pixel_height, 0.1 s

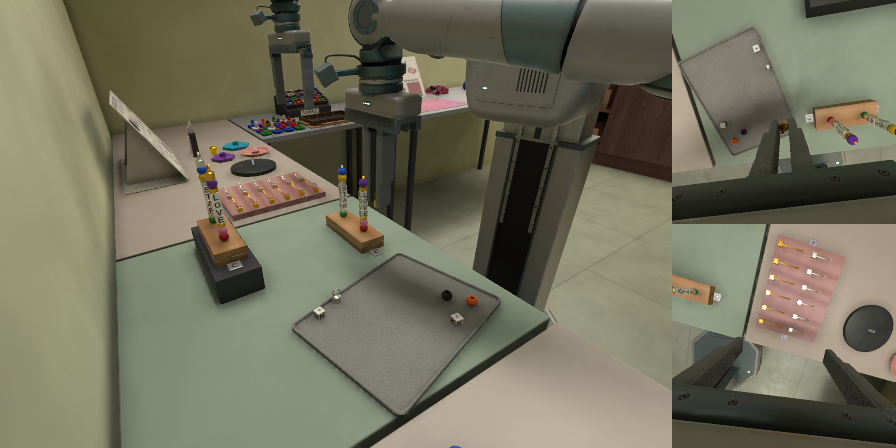R -118 146 967, 0 100 0, -62 0 78, 128. L 62 236 529, 0 100 0, -50 0 86, 14. Base. Camera 400, -2 47 88, 100 4 0

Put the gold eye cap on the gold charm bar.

R293101254500500500500 L369172184501493500496 B500500500
